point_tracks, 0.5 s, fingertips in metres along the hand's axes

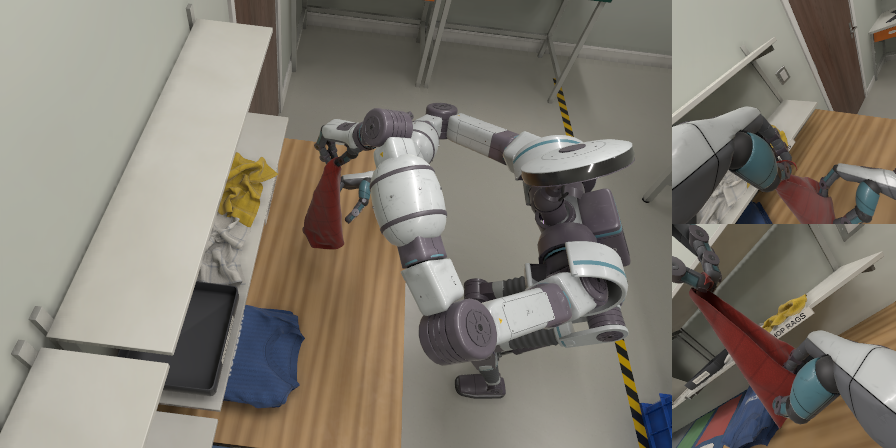R 18 -28 1456, -37 89 -27, -93 -34 16, 25, tips 21 36 153, 30 81 155, 6 82 155. L 2 -165 1292, -13 53 83, 78 58 -24, 0, tips 22 -52 151, 30 -71 153, 6 -68 152. Base. Camera 2194, 7 -58 -81
0: (355.9, 177.4, 1.487)
1: (348.4, 215.9, 1.452)
2: (333.8, 210.7, 1.459)
3 thumb: (0.021, 0.036, 0.153)
4 index: (0.030, 0.081, 0.155)
5 middle: (0.006, 0.082, 0.155)
10: (342.7, 126.7, 1.192)
11: (338.8, 161.2, 1.290)
12: (332.7, 156.9, 1.295)
13 thumb: (0.022, -0.052, 0.151)
14 index: (0.030, -0.071, 0.153)
15 middle: (0.006, -0.068, 0.152)
base: (0.000, 0.000, 0.000)

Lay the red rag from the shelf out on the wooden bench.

0: (354.7, 177.2, 1.490)
1: (348.0, 215.9, 1.456)
2: (333.6, 211.1, 1.462)
3 thumb: (0.022, 0.035, 0.153)
4 index: (0.030, 0.080, 0.155)
5 middle: (0.006, 0.081, 0.154)
10: (342.7, 126.6, 1.192)
11: (338.9, 161.1, 1.290)
12: (332.8, 156.9, 1.294)
13 thumb: (0.024, -0.068, 0.144)
14 index: (0.029, -0.058, 0.148)
15 middle: (0.007, -0.065, 0.151)
